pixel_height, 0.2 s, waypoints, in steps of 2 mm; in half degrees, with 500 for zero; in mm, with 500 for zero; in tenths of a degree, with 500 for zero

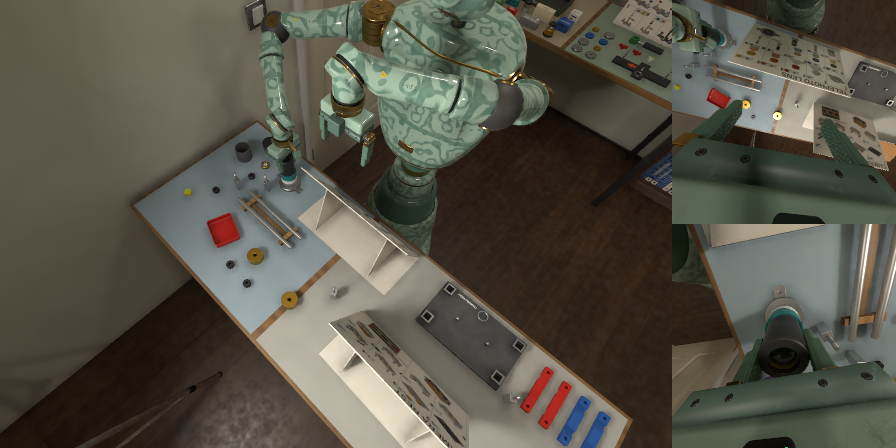R -155 1044 826, 0 100 0, -64 0 -77, 52. L 35 647 566, 0 100 0, 75 0 -66, 110. Base. Camera 1941, 2 87 49, 100 -2 0

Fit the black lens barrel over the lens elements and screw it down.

R286163448500512499490 L344146647 B500500500
